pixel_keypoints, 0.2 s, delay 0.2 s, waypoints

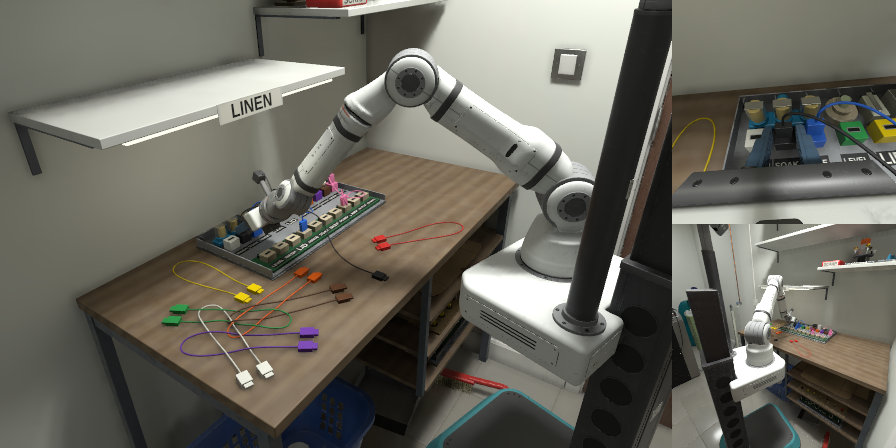R -238 6 1271, -63 30 71, 60 -40 70, 31. Base. Camera 651, -4 -88 -47

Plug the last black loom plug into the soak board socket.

R442463470410493472424481473 B501500500
